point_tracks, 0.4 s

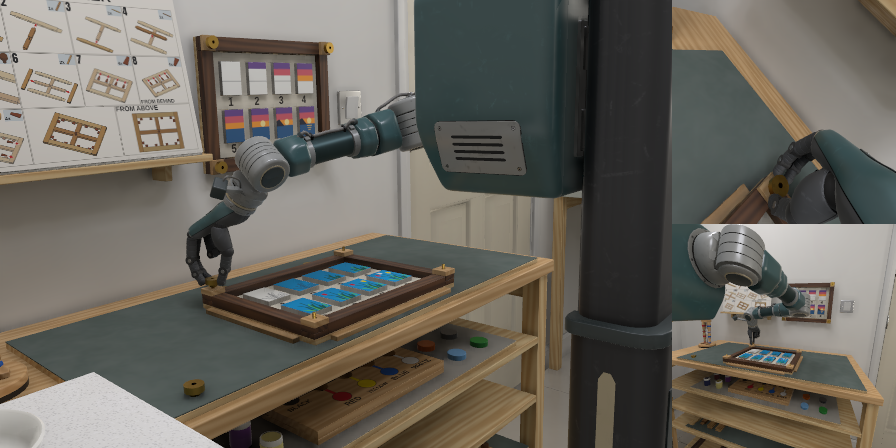R -214 92 1085, 4 98 19, -92 -4 40, 18, tips 15 30 124, 24 64 125, 6 63 125, -10 42 56, -22 41 51. Base. Camera 357, -4 -98 -19
0: (206.4, 208.0, 1.063)
1: (221.2, 276.7, 1.078)
2: (202.9, 275.1, 1.093)
3: (0.015, 0.030, 0.124)
4: (0.024, 0.064, 0.125)
5: (0.006, 0.063, 0.125)
6: (-0.010, 0.042, 0.056)
7: (-0.022, 0.041, 0.051)
base: (0.000, 0.000, 0.000)

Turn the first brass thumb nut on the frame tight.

0: (205.8, 208.3, 1.062)
1: (212.4, 277.9, 1.074)
2: (210.1, 274.6, 1.096)
3: (0.017, 0.047, 0.119)
4: (0.023, 0.057, 0.123)
5: (0.006, 0.055, 0.122)
6: (-0.011, 0.042, 0.056)
7: (-0.022, 0.042, 0.051)
